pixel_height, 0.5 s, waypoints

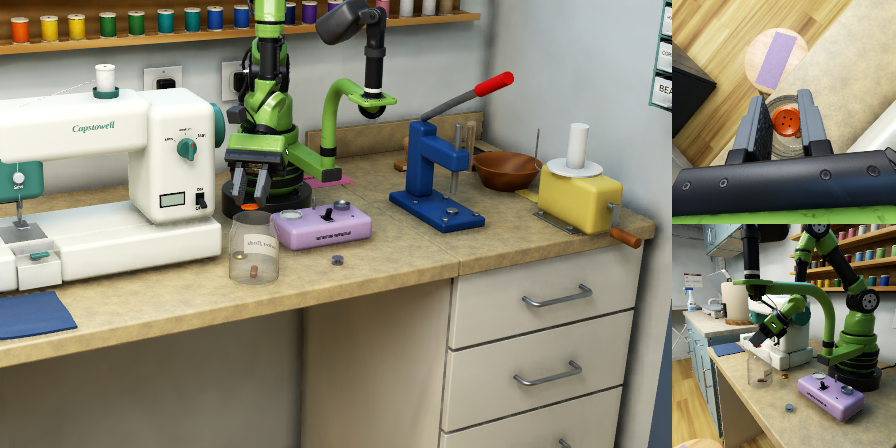R -118 628 1730, -12 68 -72, -98 4 20, 26. Camera 781, 1 36 93, 100 -4 0

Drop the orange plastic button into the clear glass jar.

R253198145503487503490
